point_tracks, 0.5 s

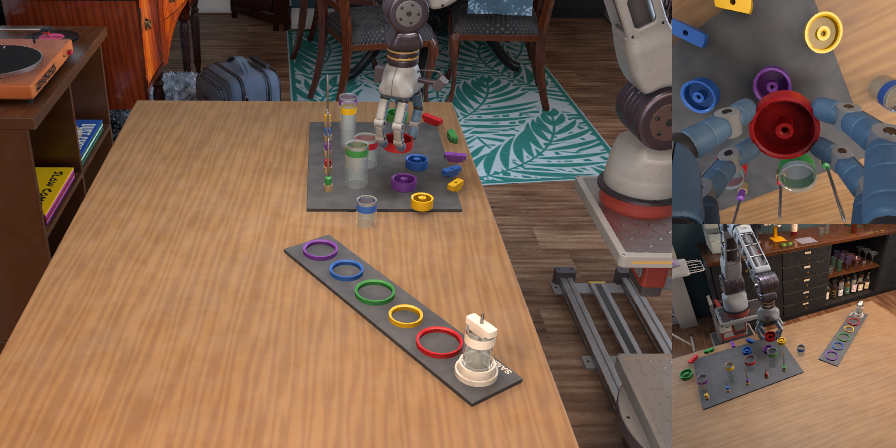R 121 -169 1660, -2 87 49, -43 44 -79, 42, tips 19 -29 146, 18 29 146, -18 30 146, -18 -28 146. Base. Camera 772, 1 -88 -48
0: (400.5, 76.7, 1.601)
1: (403.2, 130.2, 1.684)
2: (391.2, 141.5, 1.635)
3: (0.019, -0.029, 0.146)
4: (0.018, 0.029, 0.146)
5: (-0.018, 0.030, 0.146)
6: (-0.018, -0.028, 0.146)
base: (0.000, 0.000, 0.000)

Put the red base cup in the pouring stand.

0: (409.8, 102.7, 1.494)
1: (410.2, 160.3, 1.571)
2: (400.6, 170.0, 1.533)
3: (0.018, -0.016, 0.144)
4: (0.018, 0.012, 0.142)
5: (-0.018, 0.012, 0.142)
6: (-0.018, -0.012, 0.142)
